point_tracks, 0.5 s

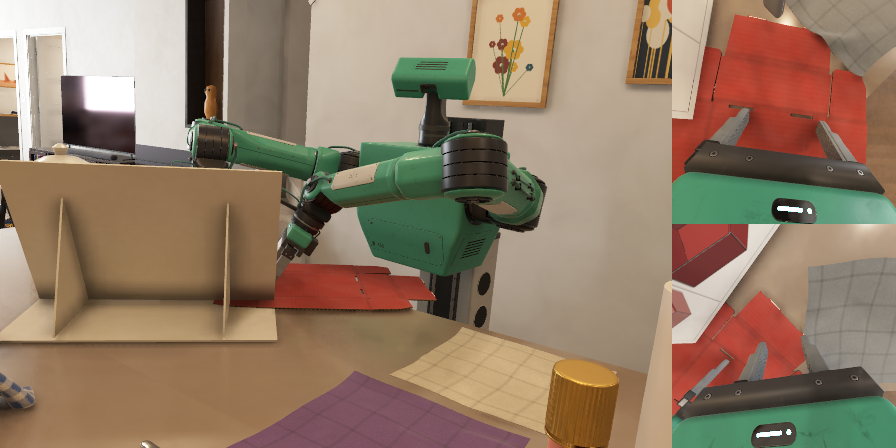R -273 43 1149, -11 99 10, -87 -14 47, 50. L -137 104 1187, -57 81 13, -6 -20 98, 99. Base. Camera 1286, 6 -98 -20
0: (207.3, 185.9, 1.137)
1: (215.5, 246.7, 1.133)
2: (189.6, 241.2, 1.165)
10: (302.1, 226.3, 1.171)
11: (271.9, 264.5, 1.245)
12: (269.0, 280.6, 1.128)
base: (0.000, 0.000, 0.000)

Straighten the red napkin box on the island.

0: (206.8, 186.2, 1.136)
1: (215.0, 247.1, 1.132)
2: (189.2, 241.6, 1.165)
10: (303.4, 234.2, 1.155)
11: (276.4, 272.7, 1.235)
12: (268.6, 289.4, 1.117)
